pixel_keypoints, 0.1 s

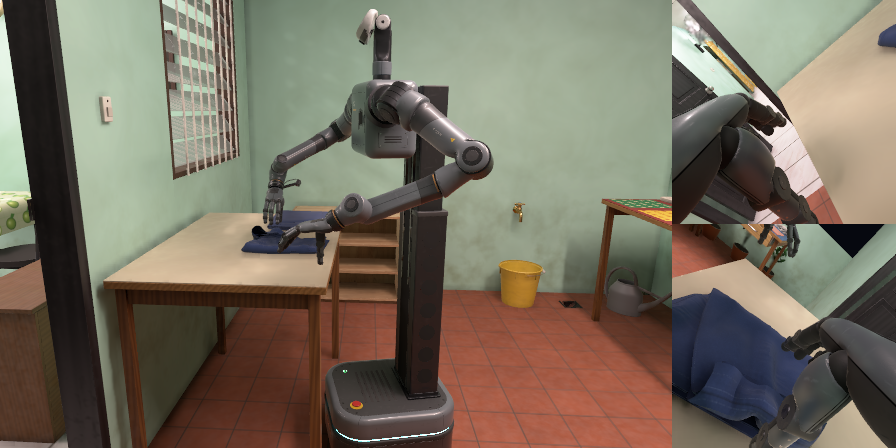R -236 -14 1913, -1 100 6, -7 6 -100, 96, tips 17 -13 121, 29 105 124, 6 107 125, -18 107 121. L -101 88 1423, -33 90 27, 93 36 -7, 96, tips 17 13 122, 29 -105 124, 6 -108 124, -18 -107 121. Base. Camera 520, 0 -97 -23

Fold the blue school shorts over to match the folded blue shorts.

R440446490443488497438495497t500499500i500502500m500500500r500500500 L478488500t500500500i501499500m500500500r500501500 B500500500
